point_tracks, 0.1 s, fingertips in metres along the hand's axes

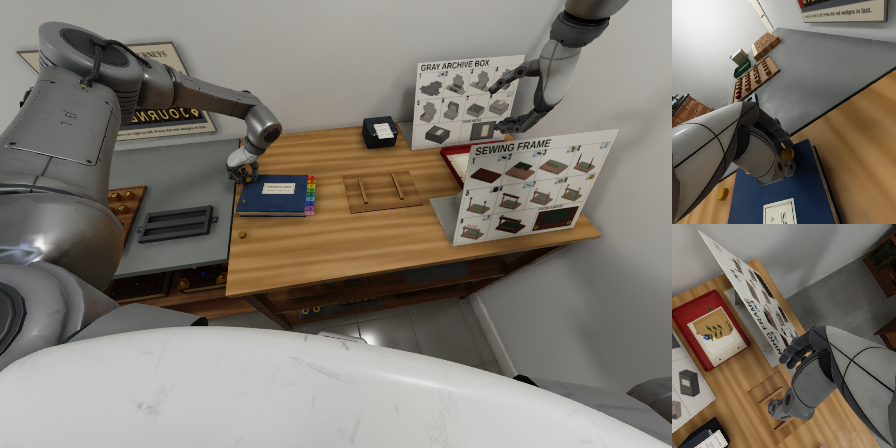R 369 -264 495, -27 -9 96, 46 86 21, 60, tips 12 13 134, 25 88 135, 7 89 136, -11 89 131. L -307 -159 789, -1 53 85, 98 -16 10, 17, tips 16 -34 134, 26 -67 136, 7 -67 135, -11 -46 61. Base. Head 9 57. Camera 1512, 0 -54 -84
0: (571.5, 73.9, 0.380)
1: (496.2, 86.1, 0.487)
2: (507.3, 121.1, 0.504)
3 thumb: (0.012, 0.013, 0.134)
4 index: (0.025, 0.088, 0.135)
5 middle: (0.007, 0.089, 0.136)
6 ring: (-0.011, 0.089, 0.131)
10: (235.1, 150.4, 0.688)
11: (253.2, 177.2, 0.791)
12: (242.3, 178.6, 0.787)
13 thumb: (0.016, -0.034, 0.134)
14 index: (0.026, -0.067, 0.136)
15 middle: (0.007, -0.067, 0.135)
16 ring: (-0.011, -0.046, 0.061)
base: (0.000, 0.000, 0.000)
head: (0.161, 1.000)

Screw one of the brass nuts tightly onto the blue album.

0: (571.3, 73.8, 0.381)
1: (496.1, 86.1, 0.487)
2: (507.2, 120.9, 0.504)
5 middle: (0.007, 0.088, 0.136)
6 ring: (-0.011, 0.088, 0.131)
10: (235.5, 150.6, 0.690)
11: (253.0, 178.2, 0.792)
12: (243.2, 177.9, 0.792)
13 thumb: (0.015, -0.035, 0.134)
14 index: (0.026, -0.064, 0.135)
15 middle: (0.007, -0.068, 0.135)
16 ring: (-0.011, -0.044, 0.067)
